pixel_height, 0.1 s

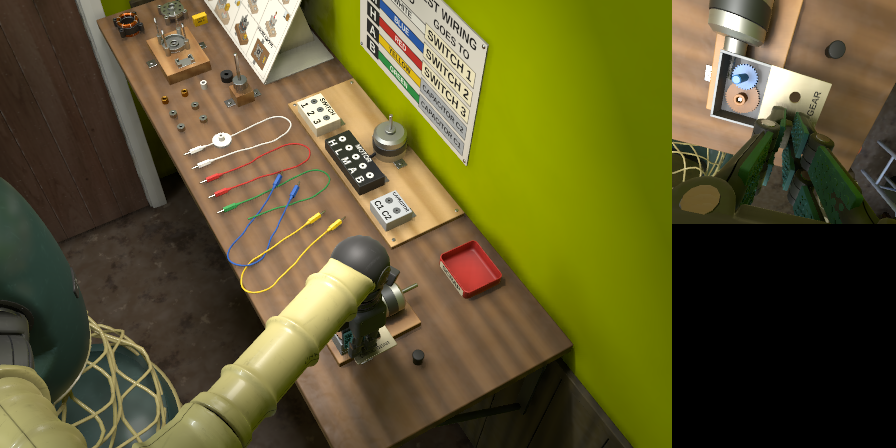R 12 1140 602, 0 100 0, 48 0 -88, 9. Camera 1246, -2 80 60, 100 2 0

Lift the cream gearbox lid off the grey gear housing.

R370367072500500500491
